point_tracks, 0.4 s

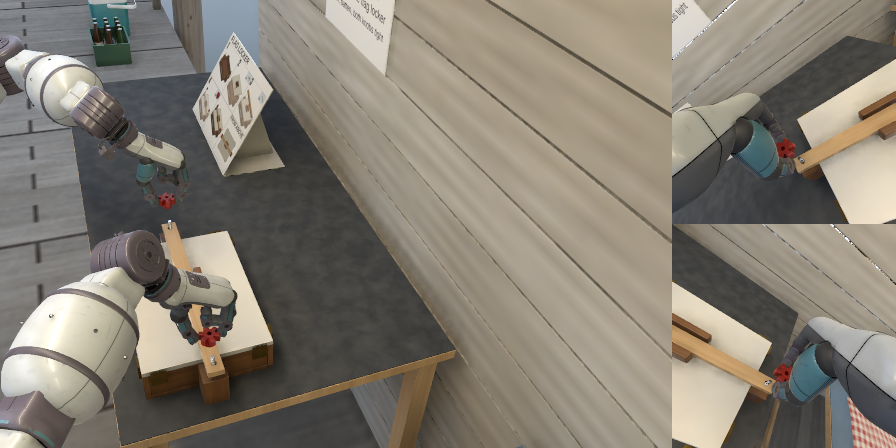R -232 196 1134, -8 79 61, 92 -18 34, 18, tips 23 31 153, 23 83 155, 9 56 78. L -391 -62 1442, -8 78 62, -92 18 -34, 17, tips 22 -32 153, 23 -82 155, 9 -56 78. Base. Camera 1050, 7 -78 -62
0: (203.8, 283.2, 1.060)
1: (196.9, 333.7, 1.127)
2: (217.7, 328.7, 1.140)
3: (0.023, 0.031, 0.153)
4: (0.023, 0.083, 0.155)
5: (0.009, 0.056, 0.078)
10: (160.8, 151.9, 1.368)
11: (157.6, 197.5, 1.436)
12: (173.9, 194.9, 1.448)
13: (0.022, -0.032, 0.153)
14: (0.023, -0.082, 0.155)
15: (0.009, -0.056, 0.078)
base: (0.000, 0.000, 0.000)

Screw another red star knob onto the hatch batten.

0: (203.4, 299.5, 1.083)
1: (204.9, 345.9, 1.156)
2: (217.2, 342.4, 1.163)
3: (0.024, 0.044, 0.151)
4: (0.024, 0.070, 0.152)
5: (0.009, 0.056, 0.079)
10: (163.8, 166.0, 1.391)
11: (163.8, 209.8, 1.462)
12: (173.3, 208.2, 1.469)
13: (0.024, -0.045, 0.151)
14: (0.025, -0.069, 0.152)
15: (0.009, -0.056, 0.079)
